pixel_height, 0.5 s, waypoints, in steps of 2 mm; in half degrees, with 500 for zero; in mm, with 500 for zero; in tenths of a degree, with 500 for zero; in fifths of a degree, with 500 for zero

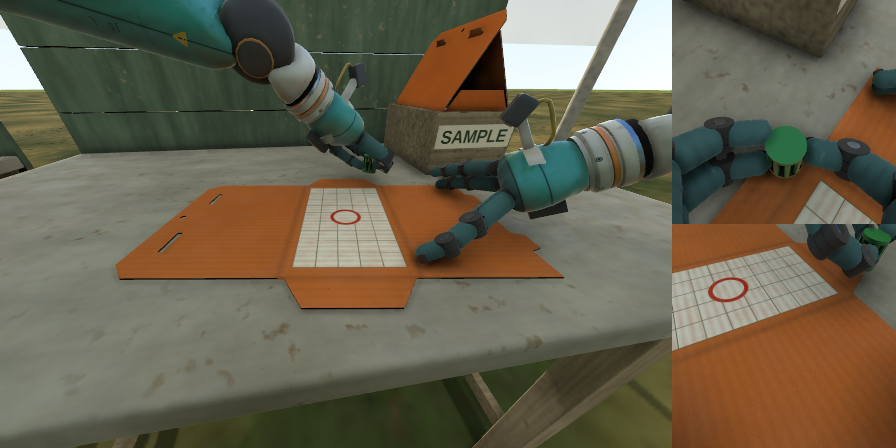R 119 140 267, -77 52 38, 41 -5 91, 126, tips 0 -101 126, 12 102 129, -12 102 128. L 64 116 389, 61 66 45, 59 0 -81, 19, tips 0 20 129, 12 -16 131, -12 -16 131. Base. Head 0 32. Camera 968, 0 52 85, 100 0 0

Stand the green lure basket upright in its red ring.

R423208414499501500500t500494495i500500500m500499500 L357161432474475504485t500496498i500503499m500504498 B500500500
